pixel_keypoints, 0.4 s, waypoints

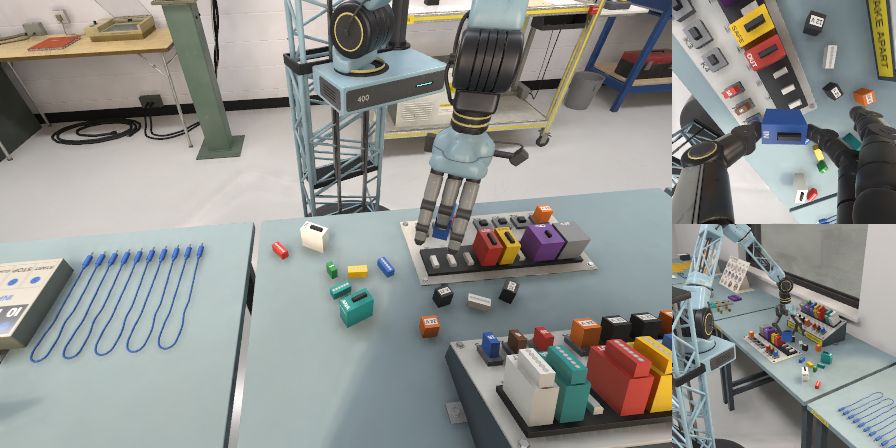R 222 -28 671, 1 76 65, -41 60 -69, 51, tips 0 -38 175, 30 94 177, 0 36 177, -30 94 176. Camera 585, -3 -73 -68

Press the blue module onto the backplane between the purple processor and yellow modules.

R721386473690456472704482480t500529491i500501500m500458484r500500500
